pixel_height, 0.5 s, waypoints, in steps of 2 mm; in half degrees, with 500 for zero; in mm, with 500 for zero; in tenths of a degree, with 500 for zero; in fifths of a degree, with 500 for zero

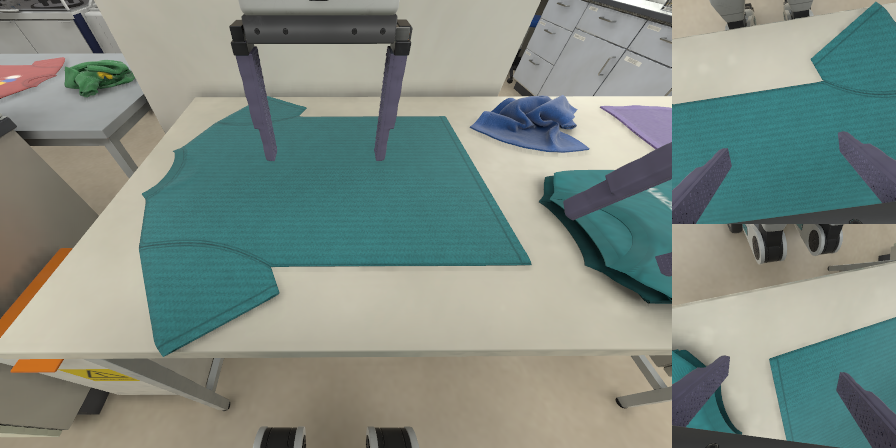R 326 227 183, -33 92 22, -88 -38 29, 128. L -14 186 293, 0 100 0, -100 0 0, 128. Base. Head 0 49. Camera 1179, 0 75 66, 100 0 0

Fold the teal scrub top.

R552214471507472474500 L324147496 B500500500
